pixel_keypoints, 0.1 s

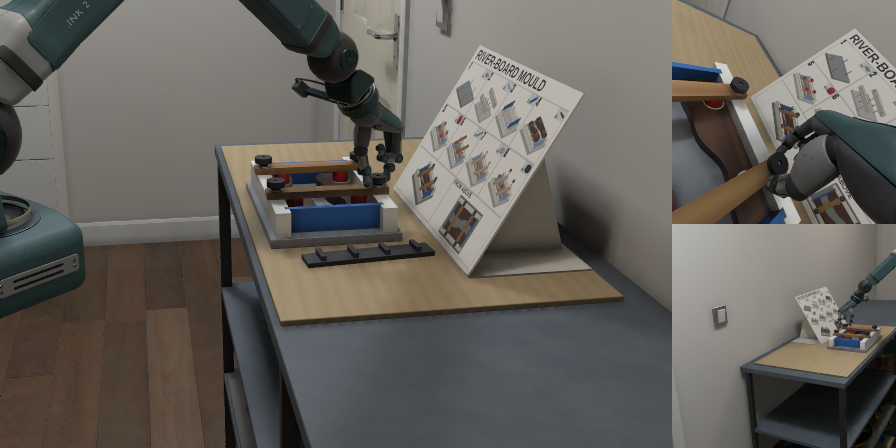R 68 -79 1541, -2 94 34, 76 -21 62, 18, tips 12 24 124, 19 70 126, 7 44 70. Base. Camera 1405, 2 -94 -34

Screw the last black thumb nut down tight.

R543318500534428502547424498t485508500i513493500m500500499 B500500500
